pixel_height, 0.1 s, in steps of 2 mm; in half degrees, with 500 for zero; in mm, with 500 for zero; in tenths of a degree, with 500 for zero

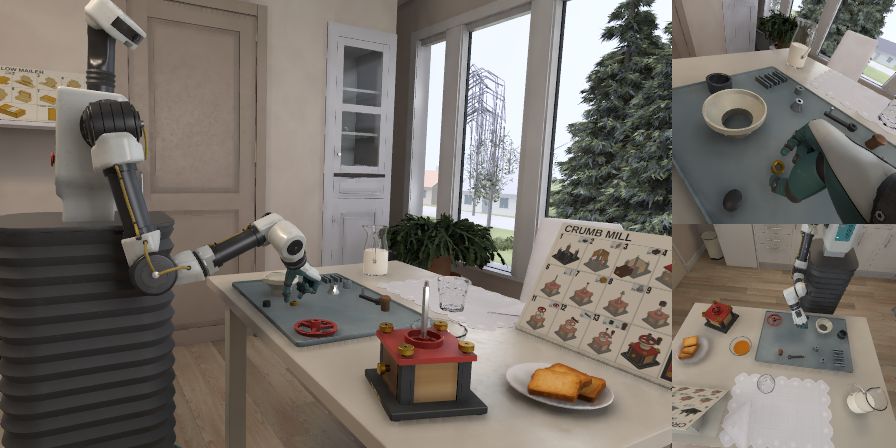R -105 361 1262, -26 94 23, 66 0 75, 19, tips 15 23 124, 15 71 126, 7 43 74, -10 41 66, -21 39 60. Base. Camera 1143, 0 12 99, 100 -3 0

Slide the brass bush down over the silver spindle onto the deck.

R293299385500500500494t500503500i500494500m500500500r500500499l500500500 B500500500
